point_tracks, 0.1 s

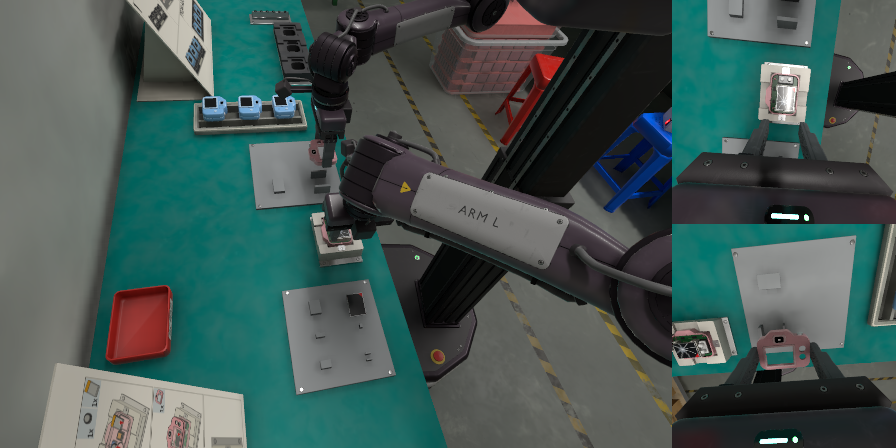R -27 -162 817, -11 59 80, -21 -80 57, 71. L 22 16 695, -16 40 90, 97 -10 21, 42. Base. Camera 657, 11 -59 -80
0: (327.9, 100.4, 0.722)
1: (326.6, 162.7, 0.792)
2: (318.6, 133.7, 0.843)
10: (361.6, 202.0, 0.587)
11: (363.4, 229.9, 0.702)
12: (330.7, 233.5, 0.688)
base: (0.000, 0.000, 0.000)

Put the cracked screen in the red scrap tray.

0: (326.4, 95.1, 0.730)
1: (324.7, 155.4, 0.804)
2: (317.8, 130.4, 0.849)
10: (355.8, 191.5, 0.610)
11: (358.2, 217.5, 0.727)
12: (326.5, 220.9, 0.714)
